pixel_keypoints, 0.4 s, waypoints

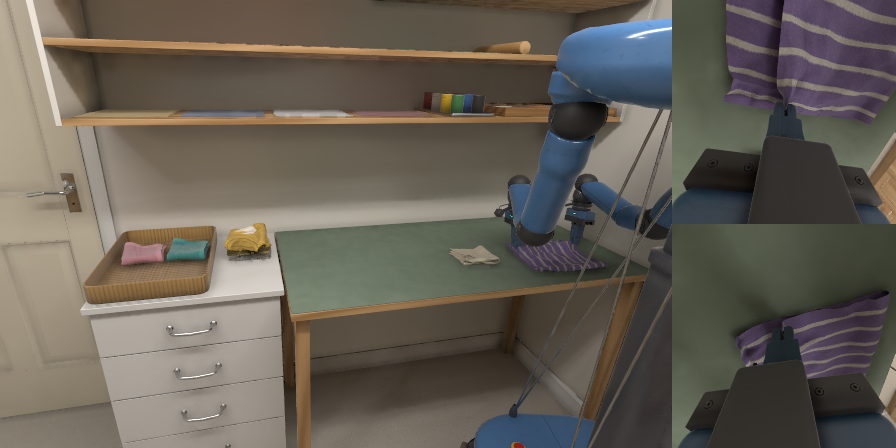R 930 65 1479, -5 97 23, 15 23 -96, 3. L 687 72 1447, 8 96 26, 14 25 -96, 2. Base. Camera 620, 2 -93 -36

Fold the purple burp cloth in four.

R735478520731523509733524517 L675481521676528516674527509 B500500500
